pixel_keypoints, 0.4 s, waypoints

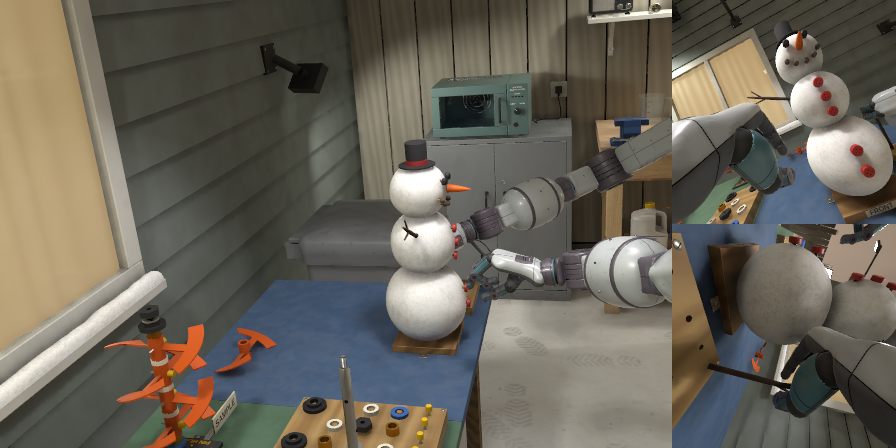R 224 107 2068, -87 29 40, -34 22 -91, 12, tips 21 35 153, 23 81 155, 9 54 93. L 349 159 1700, -53 63 56, 78 63 3, 12, tips 22 -35 153, 23 -81 155, 9 -54 93. Base. Camera 914, -10 -94 -32

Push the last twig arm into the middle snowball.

R612536500576550498573554502t500506500i500496500m500500500 L675551500646601500637591500t500500500i500500500m500500500 B500500500
